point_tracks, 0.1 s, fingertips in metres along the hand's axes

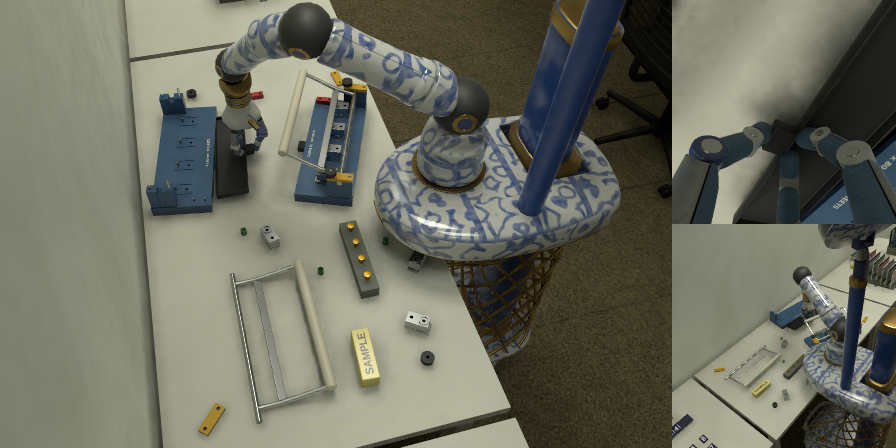R -224 -196 1583, 2 61 79, -99 11 -7, 22, tips 0 -20 150, 13 13 149, -13 13 149. Base. Camera 1158, 0 -62 -78
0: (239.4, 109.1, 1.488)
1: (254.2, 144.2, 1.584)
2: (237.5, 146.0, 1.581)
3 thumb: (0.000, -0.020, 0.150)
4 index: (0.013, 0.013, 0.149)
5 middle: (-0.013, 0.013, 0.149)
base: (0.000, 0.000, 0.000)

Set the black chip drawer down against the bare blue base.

0: (244.3, 110.4, 1.496)
1: (251.3, 146.5, 1.591)
2: (240.5, 146.9, 1.587)
3 thumb: (0.000, 0.006, 0.137)
4 index: (0.017, -0.001, 0.148)
5 middle: (-0.015, -0.002, 0.147)
